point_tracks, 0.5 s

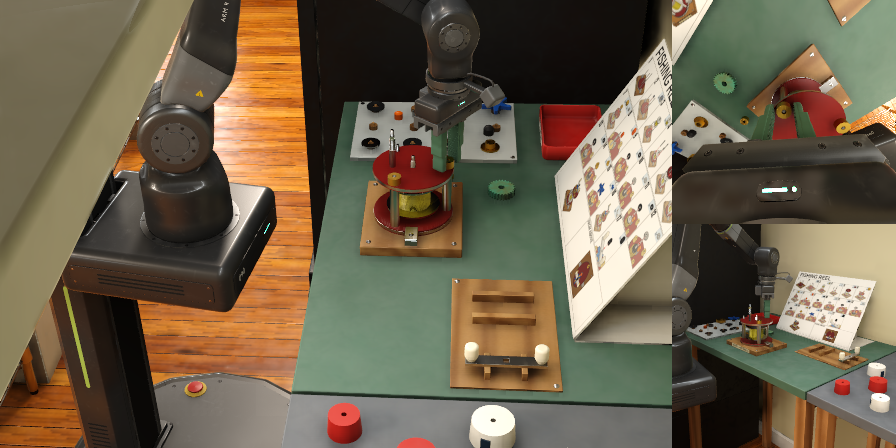R 174 -103 1724, 4 81 58, -67 45 -59, 27. Base. Camera 1041, -4 -81 -58
0: (447.7, 89.7, 1.654)
1: (455.1, 151.3, 1.738)
2: (436.8, 163.6, 1.710)
base: (0.000, 0.000, 0.000)

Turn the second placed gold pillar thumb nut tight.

0: (448.4, 89.5, 1.654)
1: (450.5, 154.6, 1.729)
2: (442.7, 159.8, 1.718)
